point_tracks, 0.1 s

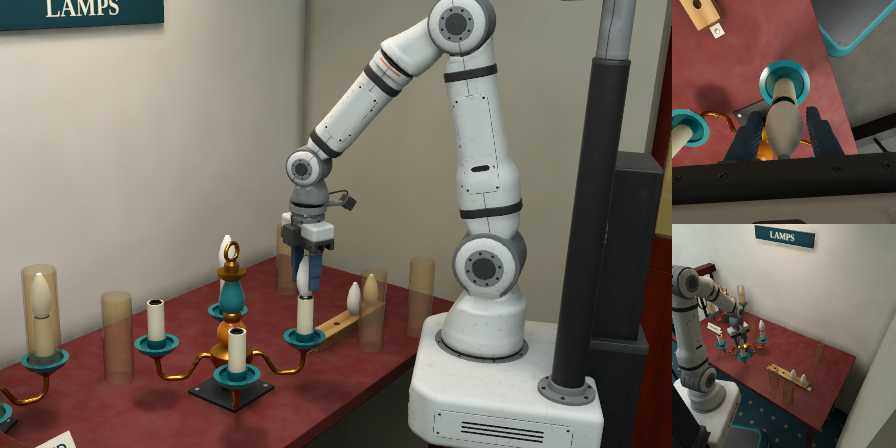R -57 106 1576, -4 95 30, 59 27 -76, 45. Camera 809, 4 -95 -30
0: (306.6, 218.3, 1.540)
1: (295.4, 273.3, 1.601)
2: (314.4, 284.1, 1.551)

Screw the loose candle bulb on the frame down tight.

0: (306.5, 218.4, 1.540)
1: (289.8, 275.4, 1.590)
2: (319.7, 282.1, 1.563)
